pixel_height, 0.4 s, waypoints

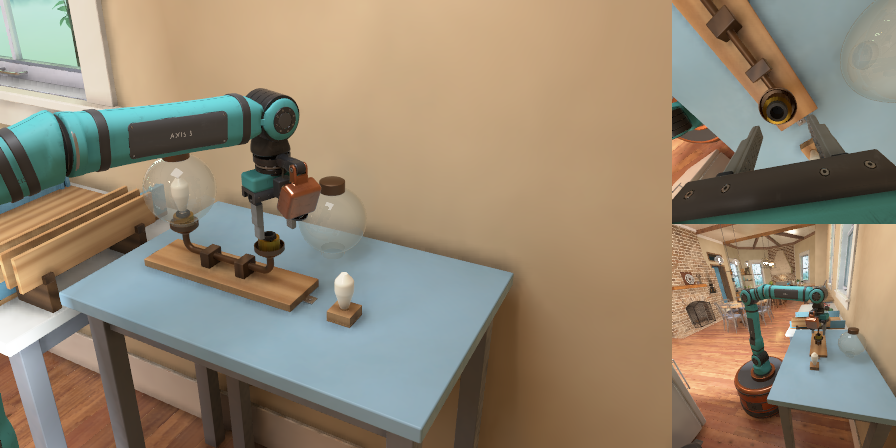R -122 550 1099, 0 100 0, 79 0 62, 62. Base. Camera 698, 0 44 90, 100 1 0

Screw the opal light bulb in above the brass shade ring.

R300236143501435499502 B500500500
